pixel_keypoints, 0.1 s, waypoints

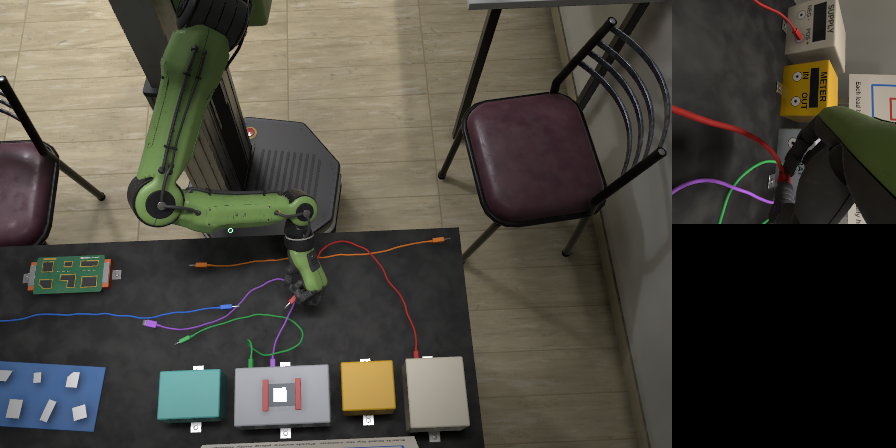R -91 164 1423, -50 68 54, 73 66 -17, 0, tips 18 36 106, 19 57 108, 7 45 63, -10 42 56. Base. Camera 1471, -2 -37 -93

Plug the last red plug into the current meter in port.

R512560494489619492499627492t502516490i502484490m500500500r500500500 B500500500
